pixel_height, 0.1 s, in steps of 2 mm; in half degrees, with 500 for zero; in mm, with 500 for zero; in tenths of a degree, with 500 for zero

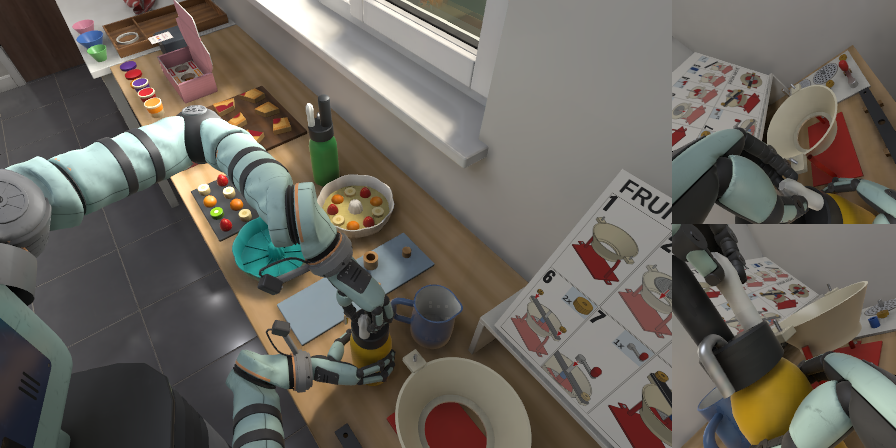R 11 698 325, 65 25 72, 74 0 -67, 60, tips 13 4 104, 18 76 105, 3 77 105. L -1 572 301, 0 100 0, -89 0 46, 14, tips 13 -25 104, 17 -52 106, 3 -50 106. Base. Camera 1594, -6 76 65, 100 7 0

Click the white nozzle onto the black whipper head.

R371342448500500500485t502541490i499471497m500484498 L363320511500500500497t500498499i500502499m500500499 B500500500
